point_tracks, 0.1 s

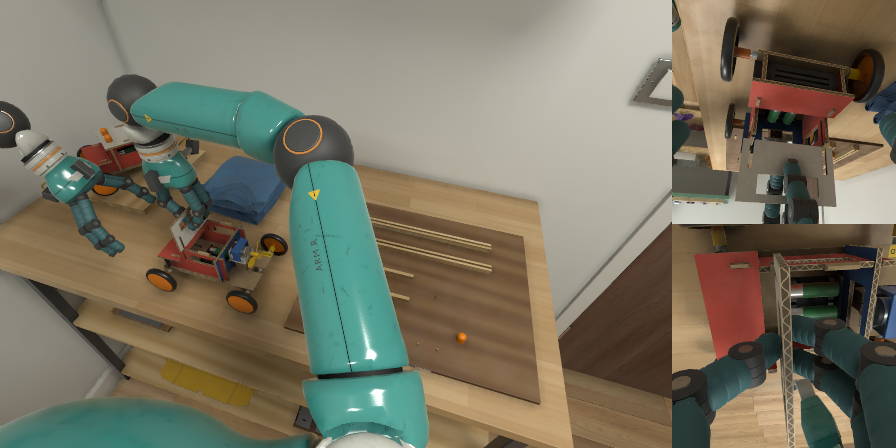R -277 -10 673, 5 72 69, 96 15 -23, 0, tips 0 -8 145, 12 7 146, -12 7 146. L -392 -7 674, 55 63 55, 9 -70 71, 120, tips 0 69 145, 12 -68 146, -12 -68 146. Base. Camera 621, 3 -71 -71
0: (165.8, 165.6, 0.589)
1: (185.5, 217.1, 0.675)
2: (194.6, 218.6, 0.670)
3: (0.000, -0.008, 0.145)
4: (0.012, 0.007, 0.146)
5: (-0.012, 0.007, 0.146)
10: (70.1, 175.5, 0.608)
11: (147.4, 196.0, 0.724)
12: (110.7, 246.8, 0.625)
13: (0.000, 0.069, 0.145)
14: (0.012, -0.068, 0.146)
15: (-0.012, -0.068, 0.146)
base: (0.000, 0.000, 0.000)

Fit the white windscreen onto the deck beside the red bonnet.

0: (166.7, 169.3, 0.596)
1: (186.4, 219.8, 0.681)
2: (195.4, 221.3, 0.677)
3: (0.000, 0.007, 0.138)
4: (0.012, -0.004, 0.140)
5: (-0.012, -0.004, 0.140)
10: (70.1, 175.5, 0.608)
11: (147.4, 196.0, 0.724)
12: (110.8, 246.7, 0.625)
